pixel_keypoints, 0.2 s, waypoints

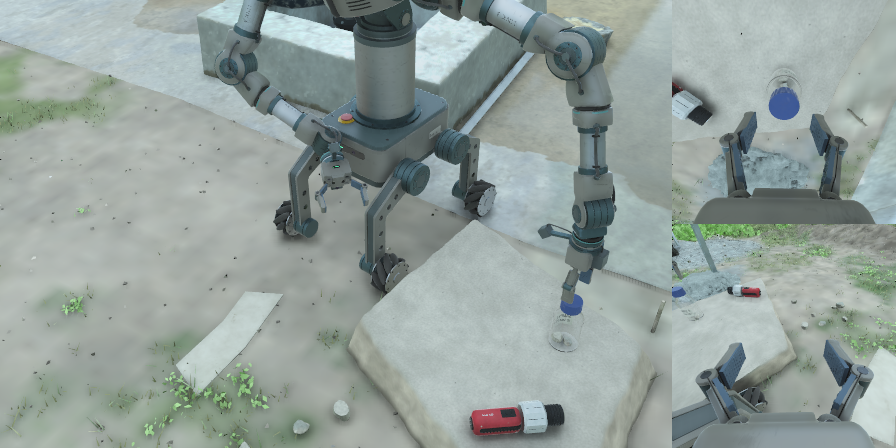R 24 -42 1792, 22 82 -54, -98 17 -14, 96. L 535 143 1592, 6 77 63, 68 -50 55, 69. Base. Camera 1421, -5 -77 -63

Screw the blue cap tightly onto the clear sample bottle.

R498418500 L748517487749563488730595487 B500500500
